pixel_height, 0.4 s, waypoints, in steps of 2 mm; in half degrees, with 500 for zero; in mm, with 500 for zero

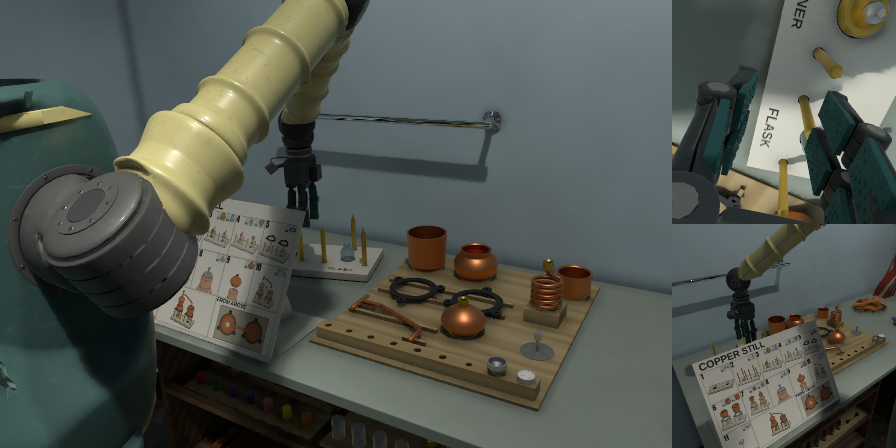R -107 476 1381, 0 100 0, 34 0 94, 46. Camera 1397, -2 34 94, 100 6 0

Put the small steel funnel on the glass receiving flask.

R337235454499506500500
